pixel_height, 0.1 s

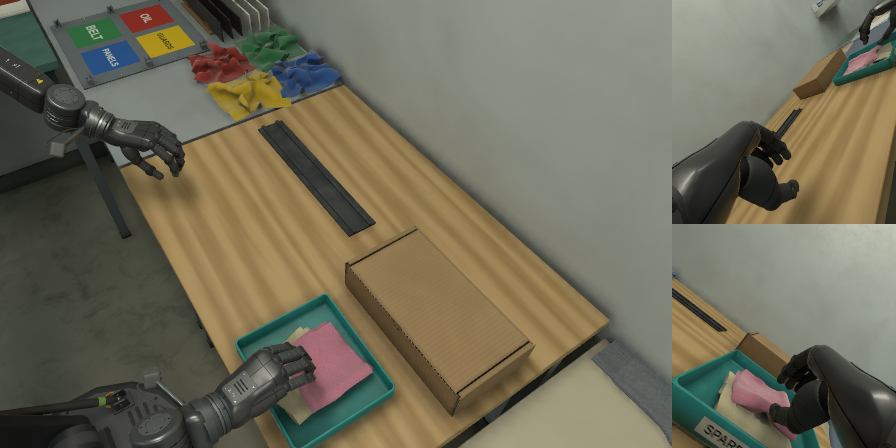R -74 770 360, 50 76 41, 58 -65 49, 28, tips 15 26 124, 21 68 125, 4 68 125, -12 69 122, -27 71 109. L -354 743 786, 41 91 -5, -90 41 11, 28, tips 15 -25 124, 21 -68 126, 4 -69 125, -13 -69 122, -28 -71 109. Base. Camera 841, 0 76 65, 100 0 0

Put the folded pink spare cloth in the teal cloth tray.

R283373071500500500503t500498500i500501500m500502500r500501500l500501500 L166171097t500501500i500500500m500500500r500499500l500499500 B500500500
